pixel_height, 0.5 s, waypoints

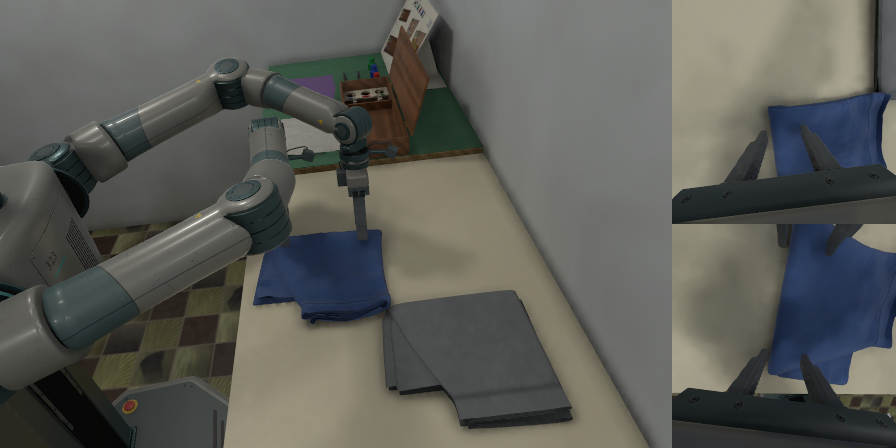R -201 759 880, 1 98 -17, 6 -17 -98, 60. L -14 759 884, 0 98 -17, 5 -17 -98, 60. Base. Camera 810, -6 64 76, 100 10 0

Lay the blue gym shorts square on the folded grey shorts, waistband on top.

R286243019500500500500 L361235022500499500500 B500500500
